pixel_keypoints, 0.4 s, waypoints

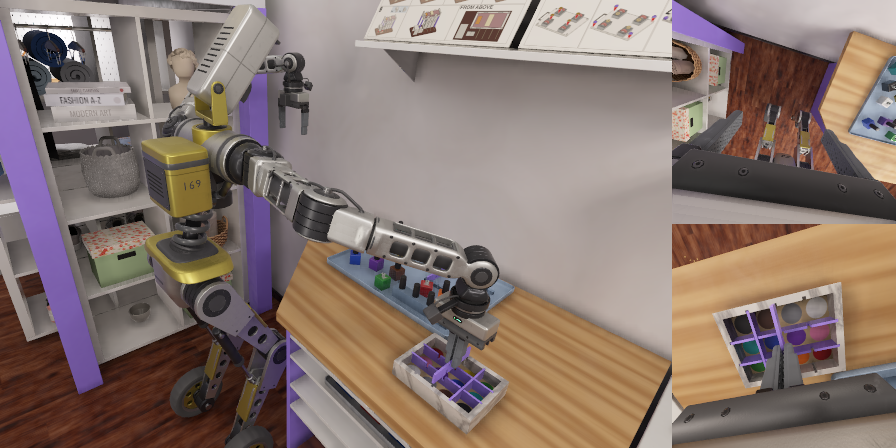R 230 264 765, -8 91 41, -65 -36 67, 3. L -148 -333 1354, -5 90 43, 69 35 -64, 110. Base. Camera 628, 5 -90 -43

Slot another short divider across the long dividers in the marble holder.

R630627507619706507612698501 L457301500 B500500500
